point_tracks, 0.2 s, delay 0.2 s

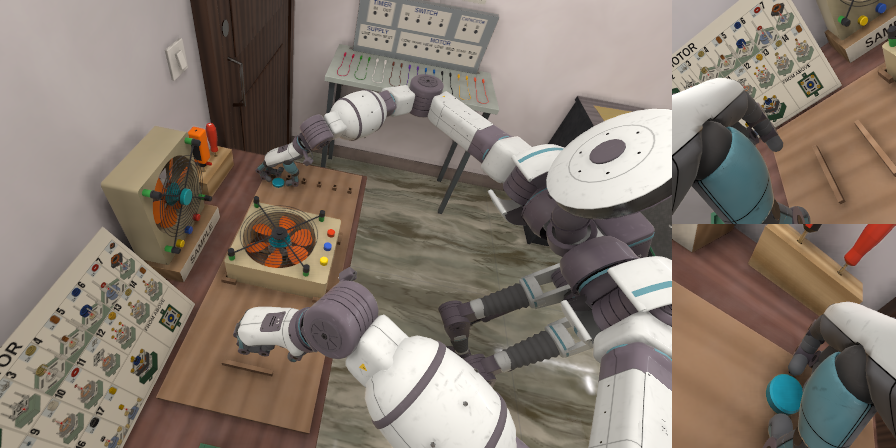R -200 -143 1259, -11 66 75, -98 -21 4, 30, tips 24 23 134, 24 93 136, 9 54 93. L -126 239 684, -11 66 74, 98 21 -4, 45, tips 22 -13 152, 22 -103 153, 9 -54 92. Base. Camera 1697, 11 -66 -74
0: (277.5, 154.6, 1.169)
1: (284.8, 183.5, 1.258)
2: (270.9, 180.5, 1.260)
3: (0.024, 0.023, 0.134)
4: (0.024, 0.093, 0.136)
5: (0.009, 0.054, 0.093)
10: (266.8, 319.2, 0.595)
11: (285.3, 352.3, 0.682)
12: (252.1, 344.8, 0.685)
13: (0.022, -0.013, 0.152)
14: (0.022, -0.103, 0.153)
15: (0.009, -0.054, 0.092)
base: (0.000, 0.000, 0.000)

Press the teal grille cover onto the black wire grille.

0: (277.4, 154.8, 1.170)
1: (283.6, 183.3, 1.258)
2: (272.0, 180.9, 1.260)
3: (0.025, 0.028, 0.133)
4: (0.025, 0.086, 0.135)
10: (266.6, 319.3, 0.595)
11: (285.1, 352.4, 0.683)
12: (251.9, 344.8, 0.685)
13: (0.022, -0.013, 0.151)
